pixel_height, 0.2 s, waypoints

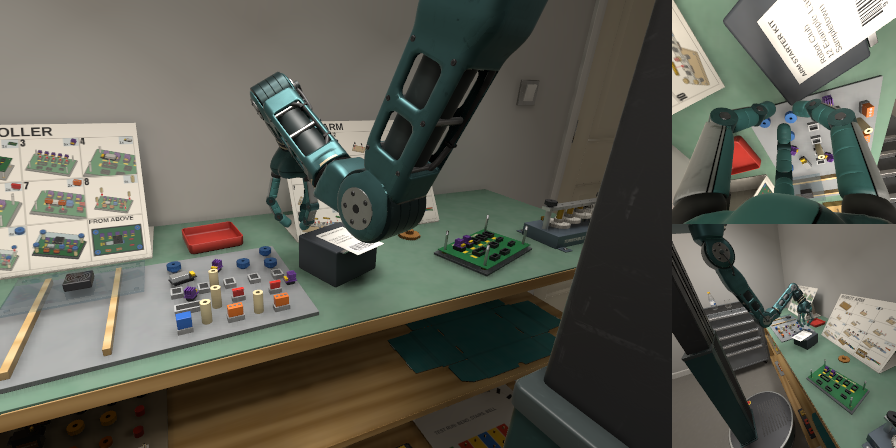R -69 261 693, 1 100 0, -37 0 -93, 25, tips 0 -20 152, 18 10 152, -18 10 153. Base. Camera 365, 1 36 93, 100 -3 0

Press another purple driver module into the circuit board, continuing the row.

R236223104500472501501t500500500i500500500m500500500 B500500500
